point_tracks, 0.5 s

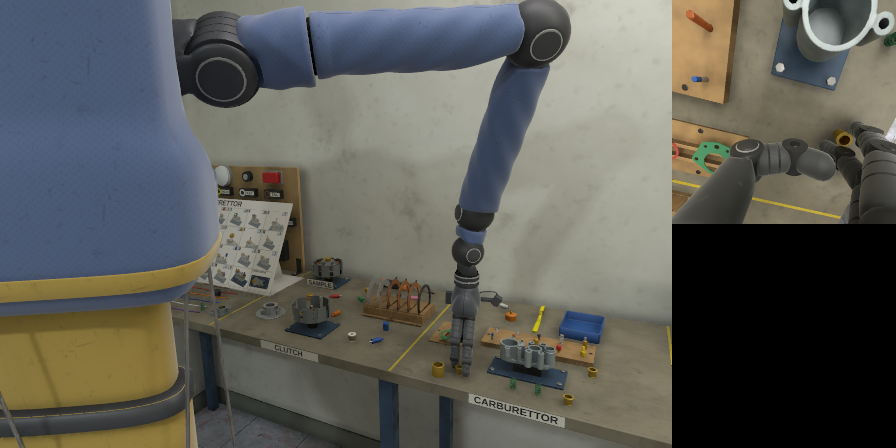R 329 320 1252, 3 97 26, -35 25 -90, 23, tips 0 31 123, 15 95 176, -15 59 178. Base. Camera 632, -4 -97 -22
0: (464.7, 304.5, 1.221)
1: (464.0, 343.6, 1.272)
2: (462.1, 351.8, 1.233)
3: (0.000, 0.031, 0.123)
4: (0.015, 0.095, 0.176)
5: (-0.015, 0.059, 0.178)
base: (0.000, 0.000, 0.000)

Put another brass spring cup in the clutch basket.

0: (465.3, 305.1, 1.219)
1: (464.6, 344.2, 1.269)
2: (462.7, 352.5, 1.230)
3: (0.000, 0.031, 0.122)
5: (-0.015, 0.059, 0.179)
